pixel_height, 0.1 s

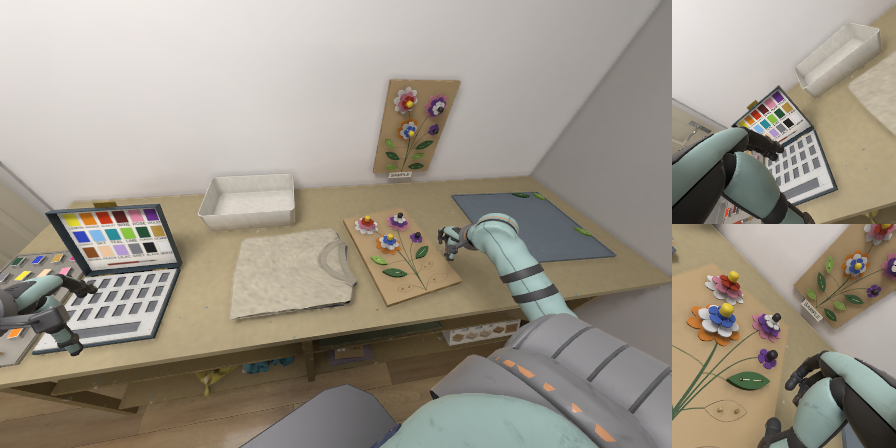R 344 512 423, 1 100 0, 0 0 100, 22, tips 13 16 91, 14 63 92, 6 36 62. L -367 354 142, 0 100 0, 50 0 -87, 81, tips 13 10 103, 18 -89 104, 3 -90 105. Base. Head -30 40. Camera 607, 3 70 71, 100 -5 0

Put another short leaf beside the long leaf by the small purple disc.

R442249094500500500500t500500500i500500500m500501499 L080316253500500500500 B475452520
